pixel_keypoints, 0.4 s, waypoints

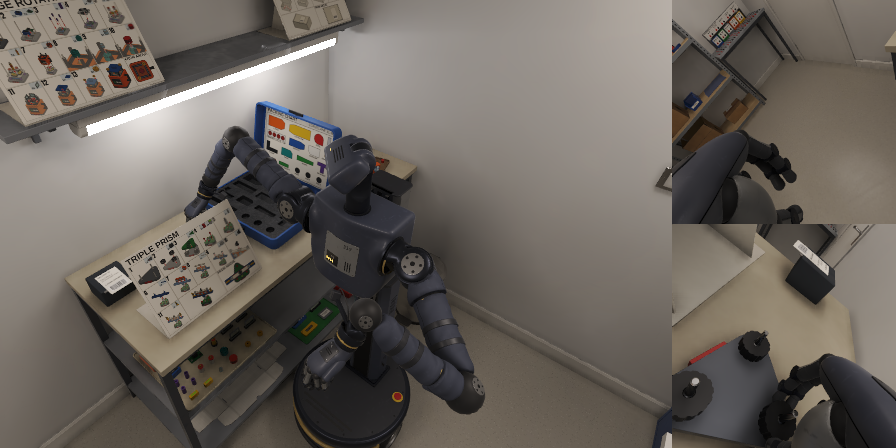R -570 18 1778, -2 77 64, -68 45 -57, 32, tips 12 23 124, 24 69 125, 7 70 125, -10 43 56, -22 42 51. L -36 374 1029, -2 77 64, 87 -31 39, 21, tips 15 -29 125, 24 -65 125, 7 -65 125, -10 -41 66, -21 -39 60. Base. Camera 1192, 2 -77 -64

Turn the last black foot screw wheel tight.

R359471499368503496360507503t513520495i498489497m499491497r500500500l501499500 L484685500493721501476735499t500500500i500500500m500500500l499500499 B500500500
